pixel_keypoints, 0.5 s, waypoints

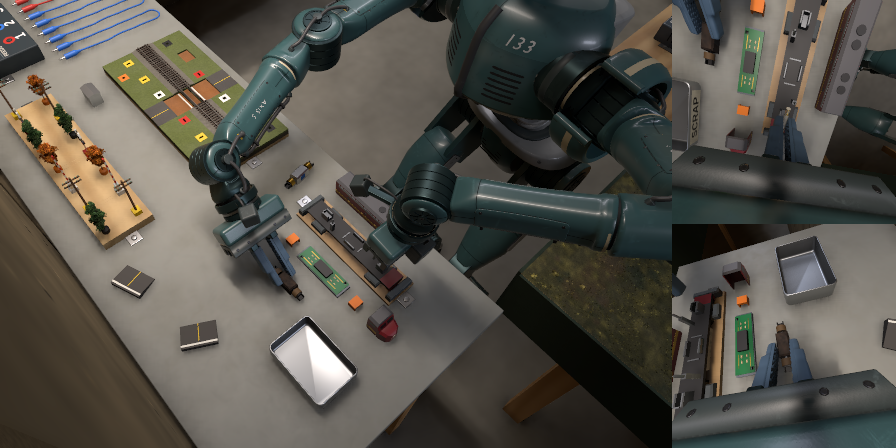R -89 81 850, 45 83 33, -74 55 -38, 17. L 82 50 820, -15 41 90, 74 -55 38, 5. Camera 789, 4 -54 -84

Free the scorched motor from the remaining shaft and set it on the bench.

R408481501457558503433585498 L571499500557538501544554499
